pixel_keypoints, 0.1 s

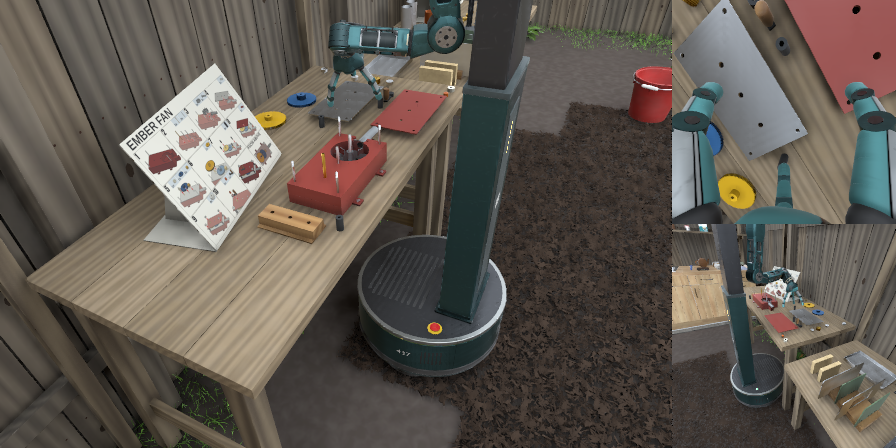R 55 -413 1469, 18 55 81, 1 83 -56, 148, tips 0 -84 153, 73 42 153, -73 42 153. Base. Camera 1543, -6 -77 -64

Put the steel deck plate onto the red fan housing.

R511244530520262525514319535i500500500m500500500 B500500500
